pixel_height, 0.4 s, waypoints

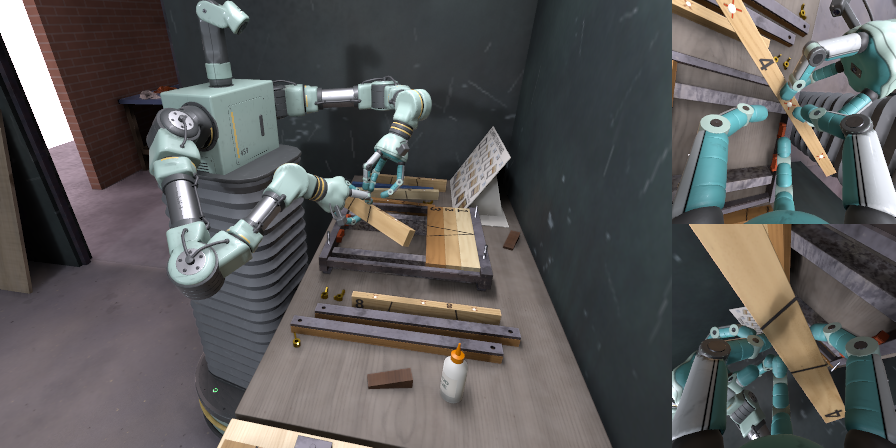R 58 429 905, 72 49 49, -69 44 57, 38, tips 0 -22 143, 36 20 147, -17 4 142. L 91 398 929, -44 84 -31, -69 -54 -48, 44, tips 0 30 147, 26 -15 146, -26 -15 147. Base. Camera 663, -1 48 88, 100 3 0

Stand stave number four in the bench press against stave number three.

R361202234500500500485t500507497i473483490m513504496 L373188265500500500501t500500500i500500500m500500500 B511531567
